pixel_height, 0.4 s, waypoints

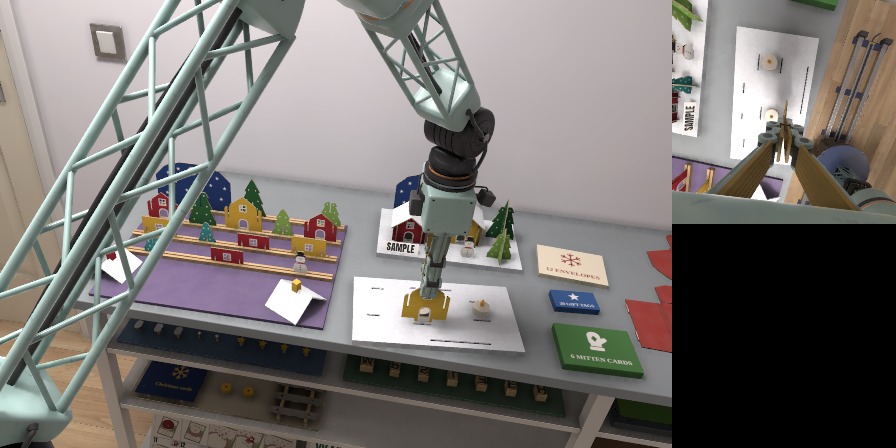R 222 740 868, 0 100 0, -5 0 -100, 1. Camera 857, 3 57 82, 100 -5 0

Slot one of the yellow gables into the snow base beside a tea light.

R428288108500499500499
